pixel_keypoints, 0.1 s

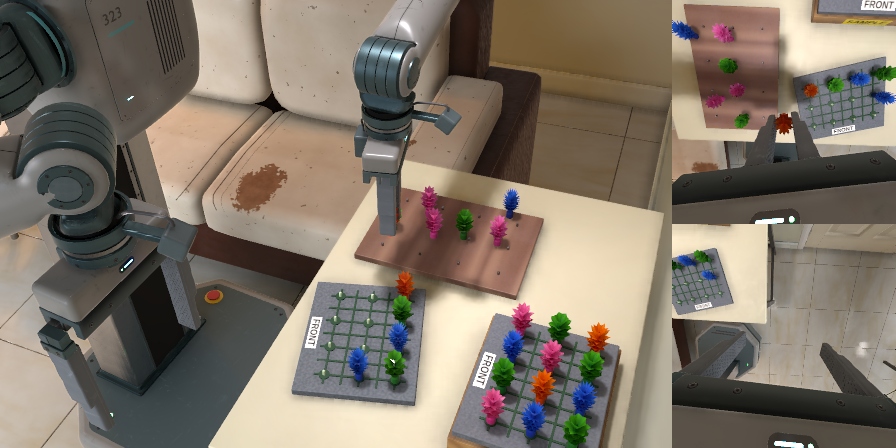R -192 142 759, 7 75 66, -48 61 -63, 128. L 81 -7 1124, 7 74 67, -23 66 -71, 26. Base. Camera 867, -7 -75 -66

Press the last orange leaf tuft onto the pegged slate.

R280585500355632500261790500 L539441453541546463542532447 B500500500
